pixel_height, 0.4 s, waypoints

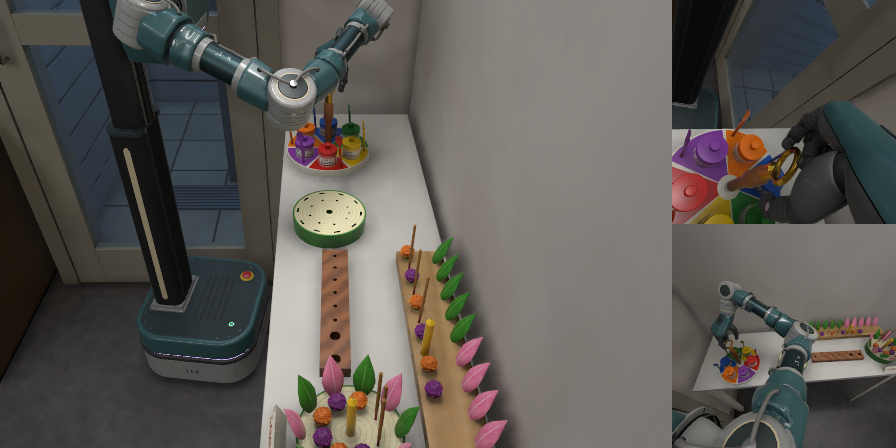R -4 619 1298, 0 100 -1, -82 0 57, 33, tips 15 14 124, 15 81 125, 6 44 74, -10 40 66, -21 39 59. Base. Camera 841, 1 64 77, 100 -2 0

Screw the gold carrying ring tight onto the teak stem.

R333081222500489500499t500500500i500500499m500500500r500500500l500500500 B500500500
